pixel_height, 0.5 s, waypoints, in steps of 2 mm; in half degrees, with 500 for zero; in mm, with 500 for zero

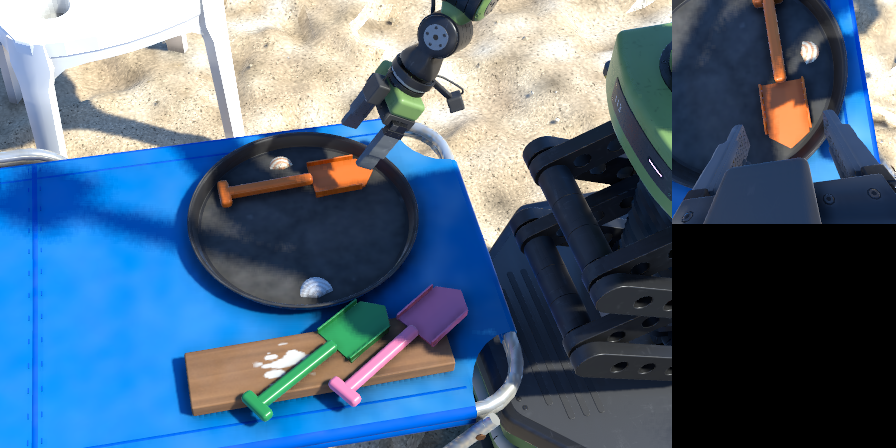R 35 1166 1156, -53 84 -13, -24 0 97, 80. Camera 1544, 0 76 65, 100 0 0

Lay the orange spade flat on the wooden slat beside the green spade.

R341168160500501500500
